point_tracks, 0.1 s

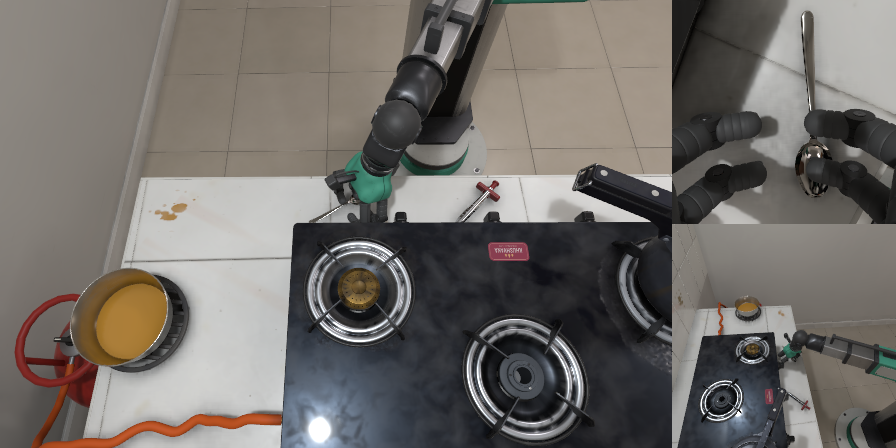R 35 -31 841, -23 49 84, -43 -83 36, 24, tips 18 -20 130, 18 20 131, -18 22 133, -18 -20 130. Camera 785, -4 -39 -92
0: (370.3, 172.7, 0.740)
1: (357.1, 216.7, 0.833)
2: (347.4, 198.7, 0.849)
3: (0.018, -0.020, 0.130)
4: (0.018, 0.020, 0.131)
5: (-0.018, 0.022, 0.133)
6: (-0.018, -0.020, 0.130)

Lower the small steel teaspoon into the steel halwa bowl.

0: (370.5, 168.9, 0.728)
1: (357.1, 214.0, 0.821)
2: (347.3, 195.9, 0.837)
3: (0.018, -0.020, 0.131)
5: (-0.018, 0.020, 0.131)
6: (-0.018, -0.020, 0.131)
